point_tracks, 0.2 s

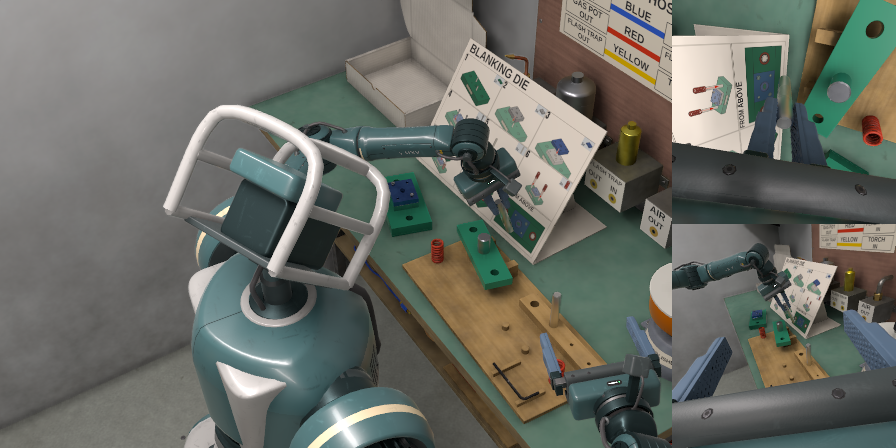R 352 155 1179, -7 -62 78, 98 -20 -7, 110. L 319 -37 1657, 39 54 75, -85 53 6, 15. Base. Camera 1275, -9 -73 -67
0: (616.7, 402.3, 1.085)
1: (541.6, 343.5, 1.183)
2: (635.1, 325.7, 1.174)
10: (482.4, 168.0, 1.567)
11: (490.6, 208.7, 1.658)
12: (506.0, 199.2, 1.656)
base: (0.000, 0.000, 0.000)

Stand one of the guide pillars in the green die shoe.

0: (616.5, 402.2, 1.085)
1: (541.5, 343.5, 1.183)
2: (634.9, 325.6, 1.174)
10: (466.0, 155.4, 1.601)
11: (478.9, 190.8, 1.695)
12: (487.4, 185.3, 1.693)
